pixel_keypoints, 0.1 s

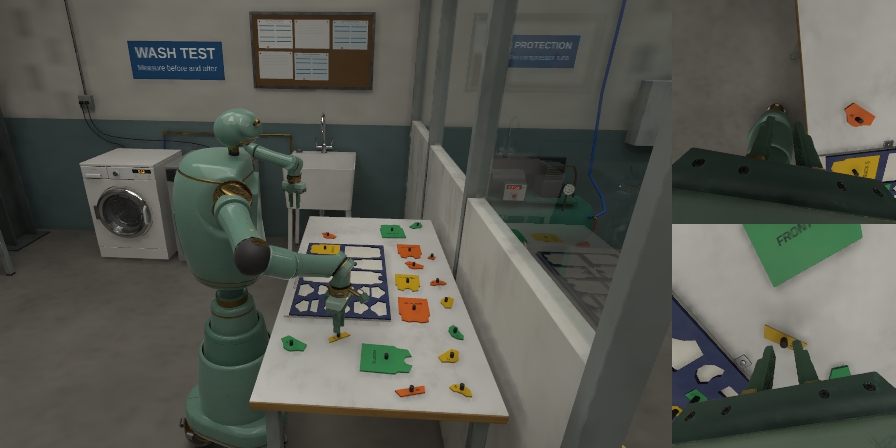R 10 317 1281, -1 92 39, -35 36 -86, 26. L -204 -93 2031, -1 92 40, 90 18 -39, 26. Base. Camera 827, 1 -92 -39

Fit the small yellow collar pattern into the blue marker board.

R503603503505646503499658503 L457436500 B500500500
